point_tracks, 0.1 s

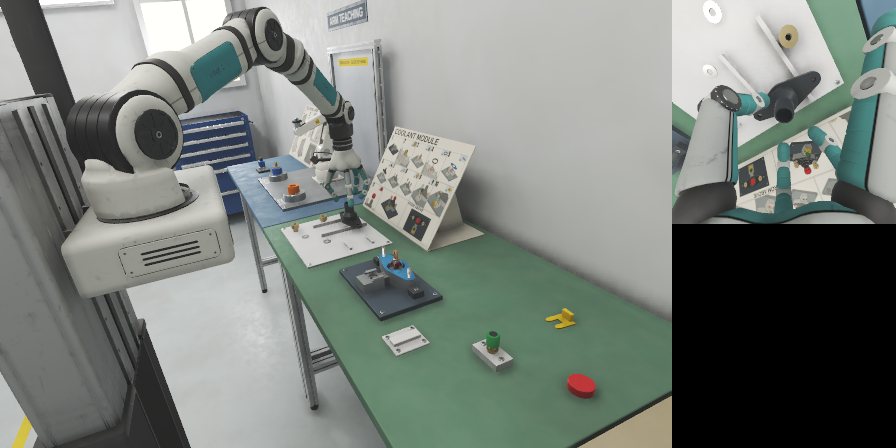R 39 -92 1243, 11 91 40, 93 -24 29, 65, tips 0 -40 147, 113 -37 129, 24 32 147, -24 33 147, -111 -36 131. Base. Camera 515, -11 -91 -40
0: (343.2, 156.8, 1.196)
1: (334.8, 196.8, 1.231)
2: (359.3, 190.9, 1.256)
3: (0.000, -0.040, 0.147)
4: (0.113, -0.037, 0.129)
5: (0.024, 0.032, 0.147)
6: (-0.024, 0.033, 0.147)
7: (-0.111, -0.036, 0.131)
base: (0.000, 0.000, 0.000)

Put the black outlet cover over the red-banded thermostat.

0: (343.6, 160.4, 1.201)
1: (337.0, 199.7, 1.238)
2: (357.8, 194.6, 1.259)
3: (0.000, -0.033, 0.147)
5: (0.019, 0.026, 0.147)
6: (-0.019, 0.027, 0.147)
7: (-0.113, -0.037, 0.129)
